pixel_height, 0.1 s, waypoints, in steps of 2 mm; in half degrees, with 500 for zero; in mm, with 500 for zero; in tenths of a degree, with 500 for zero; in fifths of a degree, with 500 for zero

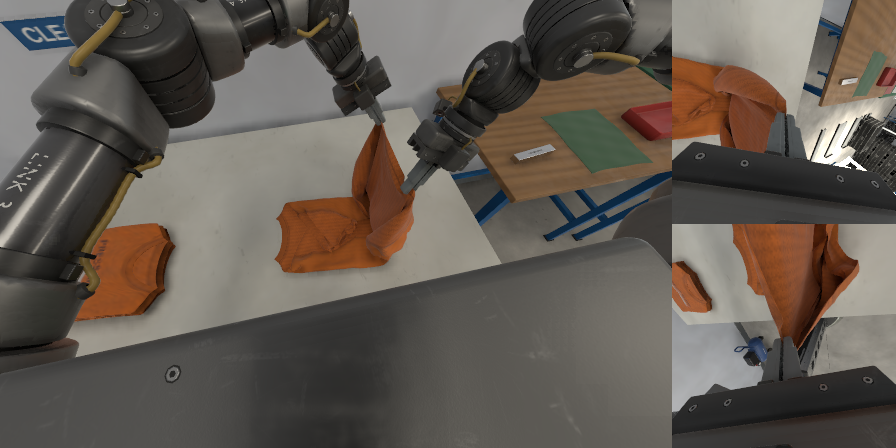R 146 383 287, -42 87 -25, 88 46 13, 2. L 104 383 493, 54 84 8, 83 -55 11, 2. Base. Head -12 62. Camera 729, 0 88 47, 100 0 0

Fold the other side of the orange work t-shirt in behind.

R413187171501500498500 L382118171501500498499 B500500500
